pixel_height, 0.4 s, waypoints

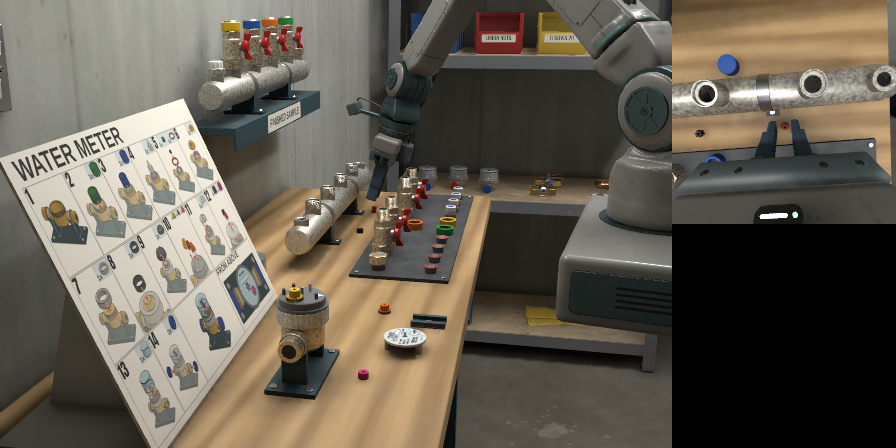R 71 366 1523, -28 96 7, 23 0 97, 20. Camera 401, 0 27 96, 100 1 0

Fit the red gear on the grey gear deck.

R372200016499500499500
